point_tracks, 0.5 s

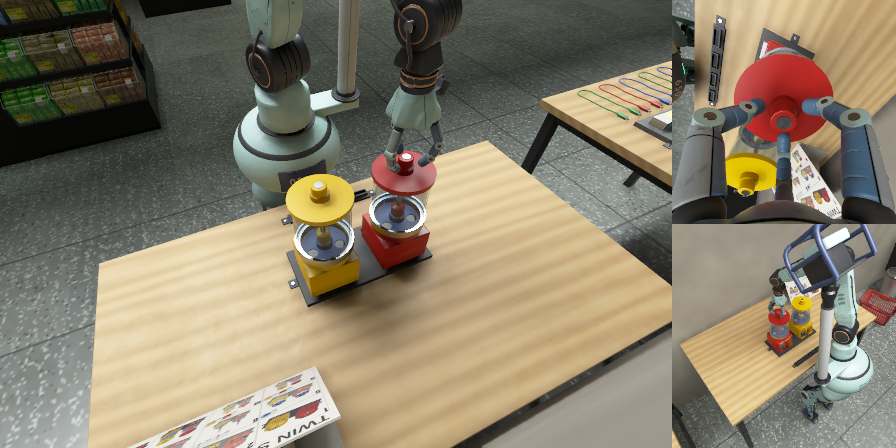R 142 -133 658, 4 65 76, 28 72 -63, 49, tips 0 -33 146, 28 16 146, -28 16 146. Base. Camera 718, -3 -65 -76
0: (413.6, 101.8, 0.568)
1: (398.2, 147.4, 0.680)
2: (412.4, 167.6, 0.637)
3: (0.000, -0.033, 0.146)
4: (0.028, 0.016, 0.146)
5: (-0.028, 0.016, 0.146)
base: (0.000, 0.000, 0.000)

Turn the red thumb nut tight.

0: (413.8, 101.8, 0.567)
1: (388.0, 156.4, 0.662)
2: (422.5, 157.8, 0.655)
3: (0.000, -0.032, 0.146)
5: (-0.029, 0.016, 0.146)
